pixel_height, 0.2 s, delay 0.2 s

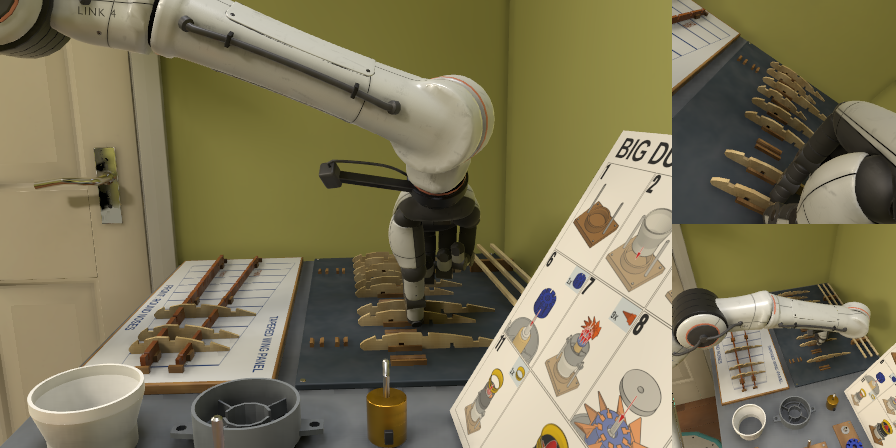R 95 263 756, 0 99 10, 11 -10 99, 0, tips 21 55 178, 23 78 179, 9 62 105, -14 57 94, -30 55 84. Base. Camera 288, -1 19 98, 100 3 0

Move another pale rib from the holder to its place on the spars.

R410291044500500500501t501509497i501492497m500500496r500500496l501501496 B500500500
